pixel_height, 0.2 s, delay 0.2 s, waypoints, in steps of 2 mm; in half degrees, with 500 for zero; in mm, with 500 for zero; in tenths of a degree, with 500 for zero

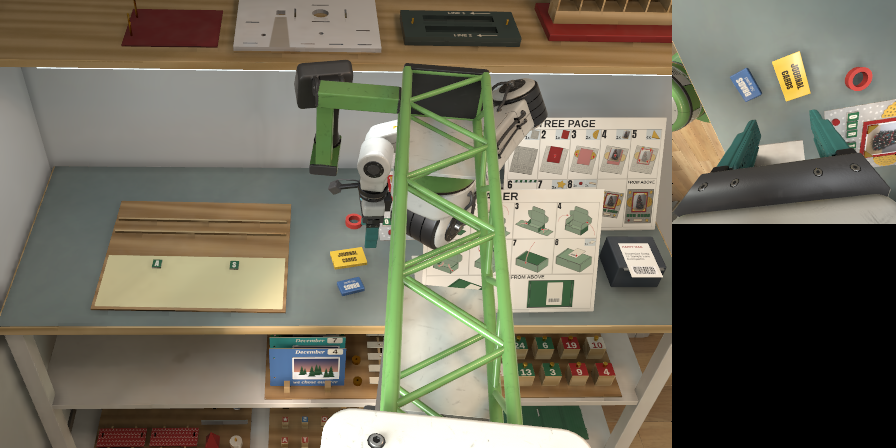R 123 1302 1330, 0 100 0, -8 0 100, 70. Base. Camera 2225, 2 69 72, 100 -3 0

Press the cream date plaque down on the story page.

done
